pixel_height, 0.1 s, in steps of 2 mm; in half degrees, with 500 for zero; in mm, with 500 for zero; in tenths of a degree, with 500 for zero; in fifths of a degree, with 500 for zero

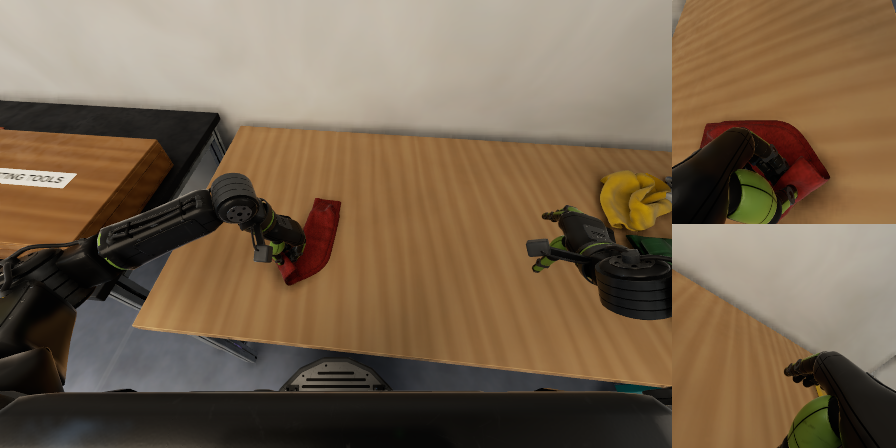R 435 453 280, 16 94 31, 40 -35 85, 96, tips 15 -12 123, 21 105 124, 4 106 125, -12 107 122, -28 105 102. L -123 530 277, -28 95 -14, -85 -32 -42, 3, tips 17 -42 122, 20 -61 125, 4 -59 125, -13 -54 122, -28 -56 110. Base. Head 0 54. Camera 1389, 0 81 58, 100 0 0

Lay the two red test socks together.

R544240468500500500499t500500500i500500500m500500500r500500500l500500500 L286257429494499511497t502476488i500518493m501508496r500500500l500500500 B500500500
